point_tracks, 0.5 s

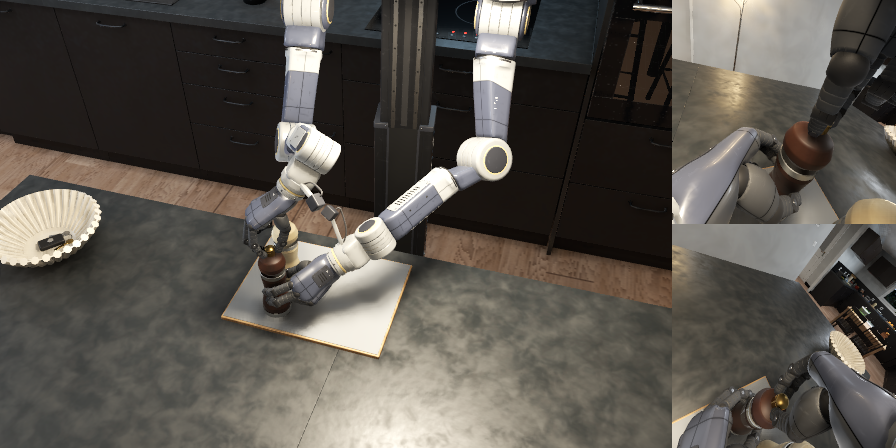R -134 51 1345, 3 76 65, -97 18 -16, 16, tips 15 30 124, 24 61 125, 6 61 125, -10 43 56, -22 42 51. L -127 130 1413, -73 21 65, 43 -60 67, 40, tips 15 -20 124, 23 -75 125, 6 -75 125, -10 -43 56, -22 -42 51. Base. Camera 2014, -3 -75 -66
0: (262.7, 201.8, 1.266)
1: (277.5, 246.3, 1.348)
2: (260.0, 249.5, 1.342)
3: (0.015, 0.030, 0.124)
4: (0.024, 0.061, 0.125)
5: (0.006, 0.061, 0.125)
6: (-0.010, 0.043, 0.056)
7: (-0.022, 0.042, 0.051)
10: (315.6, 275.1, 1.336)
11: (282.2, 274.7, 1.434)
12: (268.5, 293.4, 1.393)
13: (0.015, -0.020, 0.124)
14: (0.023, -0.075, 0.125)
15: (0.006, -0.075, 0.125)
16: (-0.010, -0.043, 0.056)
17: (-0.022, -0.042, 0.051)
base: (0.000, 0.000, 0.000)

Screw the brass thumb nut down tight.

0: (262.7, 202.0, 1.268)
1: (272.6, 240.9, 1.362)
2: (264.8, 255.1, 1.330)
3: (0.015, 0.028, 0.124)
4: (0.024, 0.066, 0.125)
5: (0.006, 0.067, 0.125)
6: (-0.010, 0.041, 0.060)
7: (-0.022, 0.041, 0.055)
10: (315.6, 275.3, 1.336)
11: (280.6, 277.1, 1.429)
12: (270.3, 291.2, 1.399)
13: (0.018, -0.053, 0.113)
14: (0.022, -0.059, 0.122)
15: (0.006, -0.059, 0.120)
16: (-0.010, -0.042, 0.056)
17: (-0.021, -0.041, 0.051)
